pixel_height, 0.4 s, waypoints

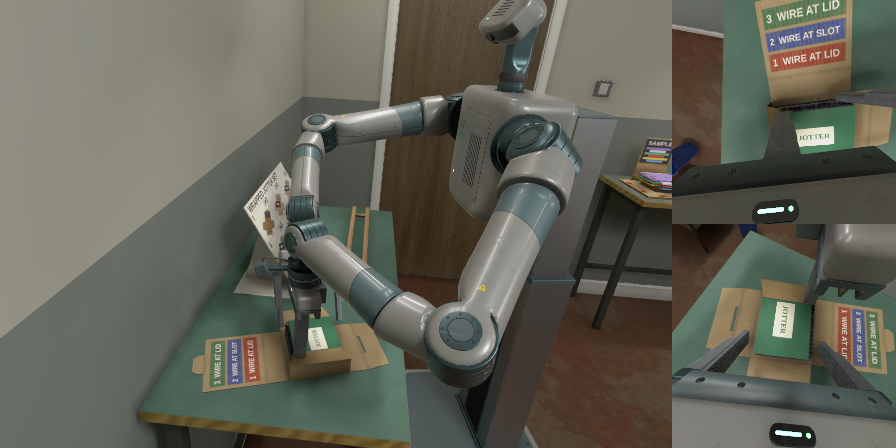R -30 616 799, 12 85 -51, -97 0 -23, 128. L -46 618 688, -3 100 -9, -24 8 97, 0. Base. Camera 670, 2 42 91, 100 -5 0

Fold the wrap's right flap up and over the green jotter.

R310300065518505526460 L299353044500500501501 B500500500
